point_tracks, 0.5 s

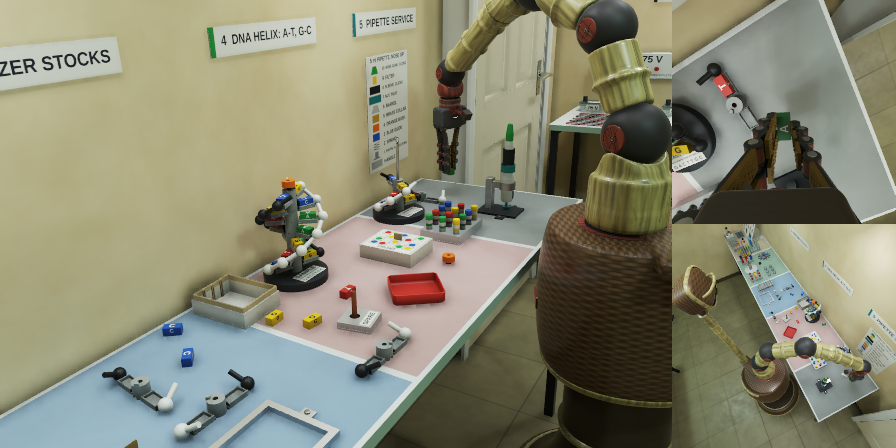R 346 -183 1847, 5 93 36, 87 -22 44, 17. Base. Camera 603, -5 -93 -35
0: (448.5, 124.9, 1.804)
1: (442.9, 164.7, 1.839)
2: (452.5, 162.6, 1.856)
base: (0.000, 0.000, 0.000)

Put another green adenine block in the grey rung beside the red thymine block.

0: (432.3, 139.1, 1.774)
1: (429.6, 179.6, 1.804)
2: (434.2, 176.8, 1.829)
